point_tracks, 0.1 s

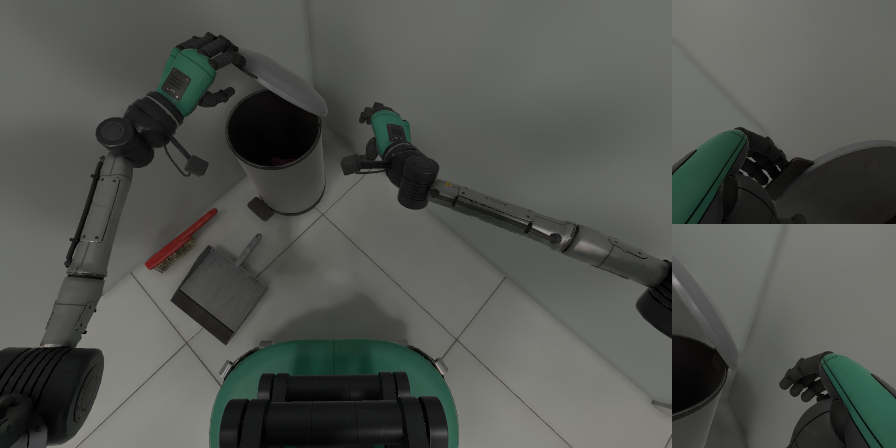R 60 -182 603, -30 -8 95, 8 -99 -6, 66, tips 15 6 125, 21 87 125, 4 87 125, -12 88 122, -27 89 109. L -192 -275 525, 32 -48 82, -47 67 58, 45, tips 15 -17 124, 21 -77 125, 4 -77 125, -12 -78 122, -27 -80 109. Camera 960, 1 -31 -95
0: (390.1, 123.4, 0.489)
1: (361.3, 158.0, 0.605)
2: (364.8, 117.3, 0.600)
3: (0.015, 0.006, 0.125)
4: (0.021, 0.087, 0.125)
5: (0.004, 0.087, 0.125)
6: (-0.012, 0.088, 0.122)
7: (-0.027, 0.089, 0.109)
10: (182.9, 79.3, 0.427)
11: (227.8, 91.8, 0.544)
12: (236.7, 57.7, 0.507)
13: (0.015, -0.017, 0.124)
14: (0.021, -0.077, 0.125)
15: (0.004, -0.077, 0.125)
16: (-0.012, -0.078, 0.122)
17: (-0.027, -0.080, 0.109)

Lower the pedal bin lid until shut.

0: (390.0, 123.4, 0.489)
1: (361.3, 158.0, 0.605)
2: (364.8, 117.2, 0.600)
4: (0.021, 0.088, 0.126)
5: (0.004, 0.088, 0.125)
7: (-0.027, 0.090, 0.109)
10: (181.1, 118.8, 0.465)
11: (222.8, 118.5, 0.580)
12: (228.5, 88.0, 0.540)
14: (0.021, -0.077, 0.126)
16: (-0.012, -0.077, 0.122)
17: (-0.027, -0.081, 0.109)
